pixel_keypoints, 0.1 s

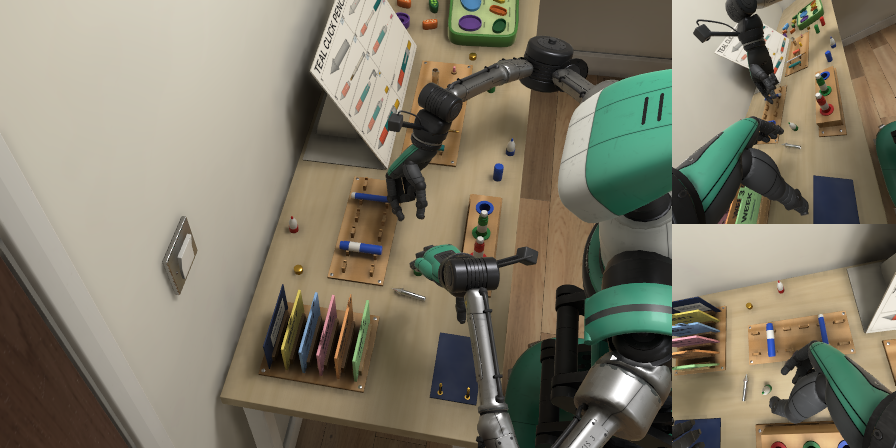R 142 -21 1520, 15 99 6, -63 5 78, 22, tips 15 21 124, 15 73 126, 6 43 74, -10 40 66, -22 39 59. L 195 113 1377, 7 62 78, 30 74 -61, 96, tips 15 12 123, 21 -106 124, 4 -106 125, -13 -107 122, -28 -104 102. Base. Camera 1298, -6 -62 -78

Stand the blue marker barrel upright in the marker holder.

R558393493570486502559484500t500501500i500500500m500500500r500500500l500500500 B500500500
